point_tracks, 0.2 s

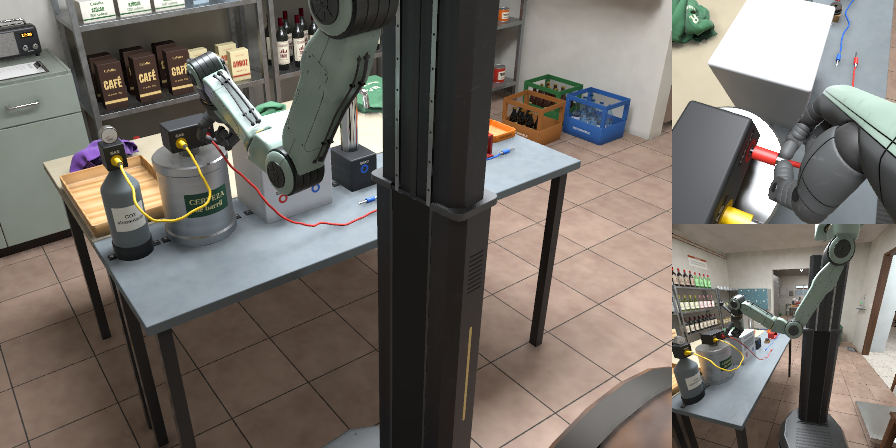R -324 -206 1703, -52 63 57, 79 9 61, 0, tips 22 44 129, 25 65 131, 8 54 76, -13 52 67. Base. Camera 947, -4 -86 -50
0: (230.1, 110.0, 1.634)
1: (206.8, 143.1, 1.697)
2: (213.8, 144.3, 1.709)
3: (0.022, 0.044, 0.129)
4: (0.025, 0.065, 0.131)
5: (0.008, 0.054, 0.076)
6: (-0.013, 0.052, 0.067)
base: (0.000, 0.000, 0.000)

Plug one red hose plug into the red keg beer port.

0: (226.6, 107.9, 1.646)
1: (203.5, 140.7, 1.709)
2: (210.4, 141.9, 1.722)
3: (0.024, 0.058, 0.121)
4: (0.029, 0.049, 0.122)
5: (0.008, 0.054, 0.075)
6: (-0.013, 0.051, 0.068)
